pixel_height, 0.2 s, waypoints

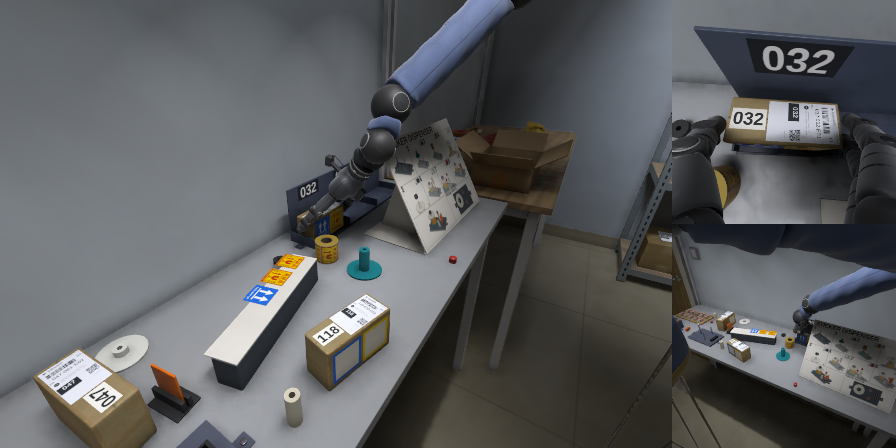R -43 388 831, -50 78 37, 59 -1 81, 152, tips 0 -89 176, 15 86 178, -15 86 178. Base. Camera 458, -1 45 89, 100 3 0

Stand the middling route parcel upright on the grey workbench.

R324208084t500499500i500501500m500501500 B500500500
